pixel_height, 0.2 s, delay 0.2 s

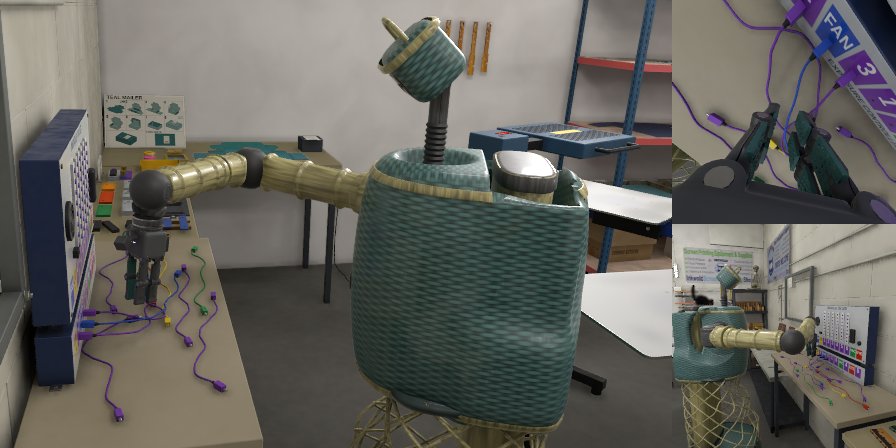R -394 601 1352, -9 99 -9, -71 0 70, 24. Base. Camera 694, 2 30 95, 100 -5 0

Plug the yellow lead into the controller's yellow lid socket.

R155286092503440498500 B500500500
